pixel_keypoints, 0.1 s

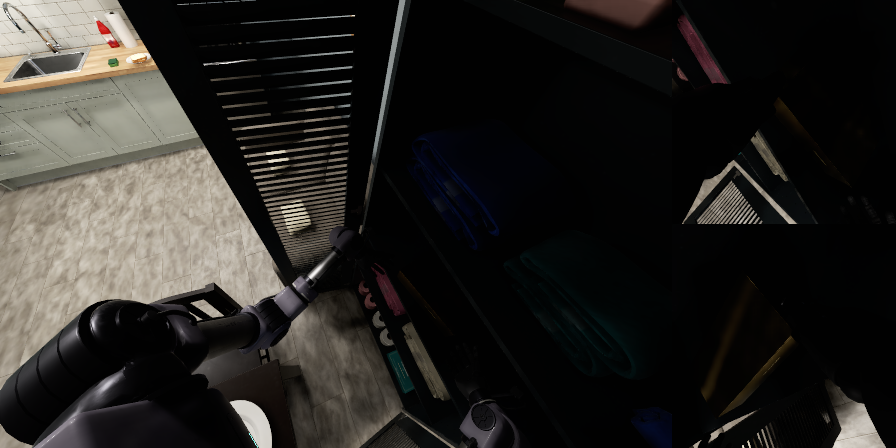R 342 349 664, -41 -67 62, 55 36 75, 30, tips 55 104 75, 30 143 97, 5 153 102, -20 144 98, -44 122 85. L 192 177 768, 66 71 -25, -30 -5 -95, 29, tips 55 -104 74, 30 -143 97, 5 -154 102, -20 -145 97, -44 -122 85. Base. Camera 1070, 0 -53 -85

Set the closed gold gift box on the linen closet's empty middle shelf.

R636756471600687475603685468t500500500i500499500m500500500r500500500l500500500 L517551467542591473544588462t500500500i500500500m500500500r500501500l500501500 B500500500
